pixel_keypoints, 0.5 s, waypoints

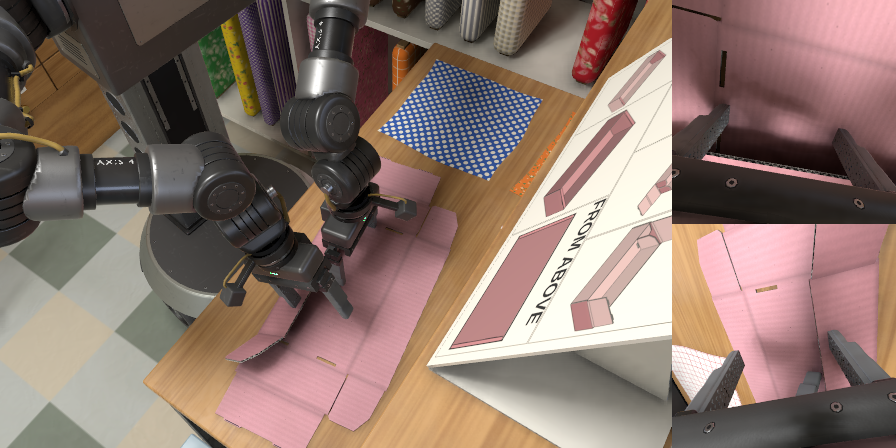R -26 117 923, 43 65 63, -78 -8 62, 90. L 31 41 1025, 8 56 82, -44 76 -47, 110. Base. Camera 887, -8 -56 -83

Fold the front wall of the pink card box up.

R426526491495610491443595490 L514479510501590509536495510
